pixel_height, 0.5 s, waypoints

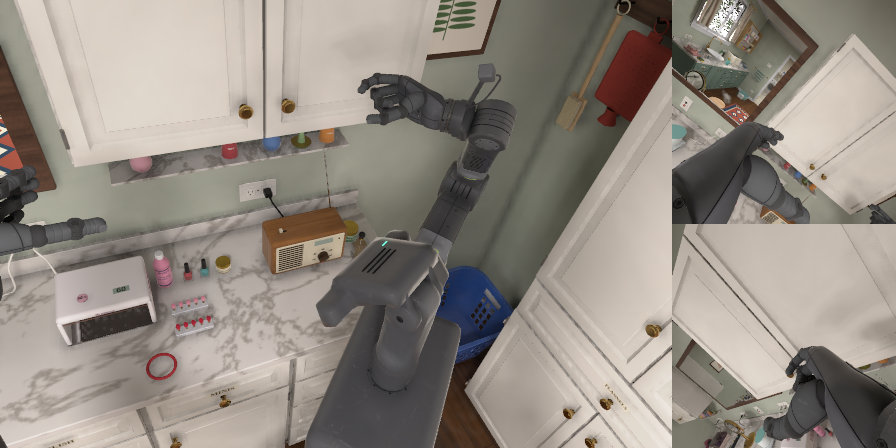R 98 436 751, -95 16 -26, -28 -12 95, 43, tips 15 4 124, 16 81 115, 6 44 74, -10 40 66, -21 39 59. L -265 380 390, 55 17 82, 83 2 -56, 96, tips 15 12 123, 21 -106 124, 4 -106 125, -13 -107 122, -28 -104 102. Camera 1154, 7 70 71, 99 -10 0

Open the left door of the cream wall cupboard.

R320125627565490493483t500511483i500497493m501500500r500500501l500499500 L056199773500500500500
